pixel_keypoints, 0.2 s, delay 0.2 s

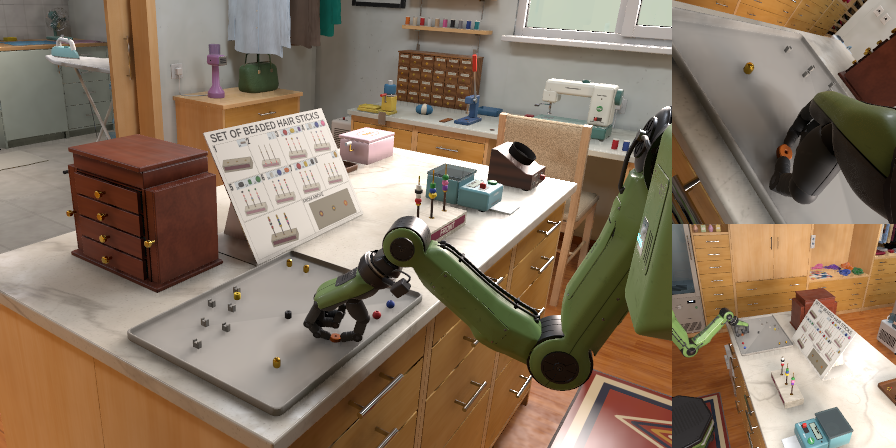R -1 199 1018, -3 90 44, -99 -9 12, 6, tips 18 32 106, 18 62 107, 6 43 72, -10 40 64. Base. Camera 551, 4 -93 -36

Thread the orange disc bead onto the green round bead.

R503540505508633506497630506t500503499i500496499m500500495r500500496 B500500500
